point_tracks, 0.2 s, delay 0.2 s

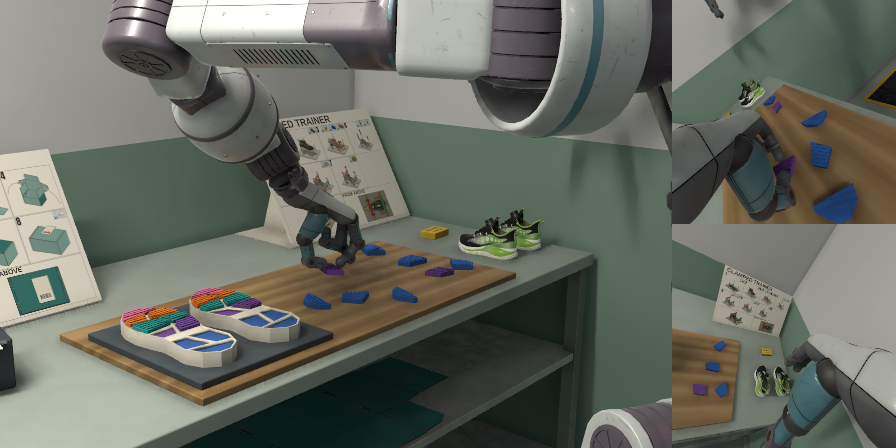R 387 -217 1726, -1 97 24, -31 -23 92, 119, tips 21 -14 152, 30 130 154, 6 130 155. L -9 81 1667, -1 97 24, -84 12 -53, 9, tips 24 -37 133, 26 -76 135, 9 -56 79. Base. Camera 539, 0 -97 -24
0: (542.3, 44.9, 1.697)
1: (558.0, 113.5, 1.662)
2: (520.3, 105.0, 1.790)
3: (0.021, -0.014, 0.152)
4: (0.030, 0.130, 0.154)
5: (0.006, 0.130, 0.155)
10: (330.7, 203.2, 1.639)
11: (323.2, 268.1, 1.660)
12: (336.4, 265.8, 1.675)
13: (0.024, -0.037, 0.133)
14: (0.026, -0.076, 0.135)
15: (0.009, -0.056, 0.079)
base: (0.000, 0.000, 0.000)

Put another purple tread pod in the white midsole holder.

0: (542.4, 45.4, 1.697)
1: (558.1, 114.0, 1.662)
2: (520.4, 105.4, 1.790)
10: (295.8, 203.1, 1.564)
11: (293.1, 271.2, 1.584)
12: (299.4, 268.5, 1.600)
13: (0.025, -0.042, 0.131)
14: (0.027, -0.071, 0.133)
15: (0.009, -0.055, 0.079)
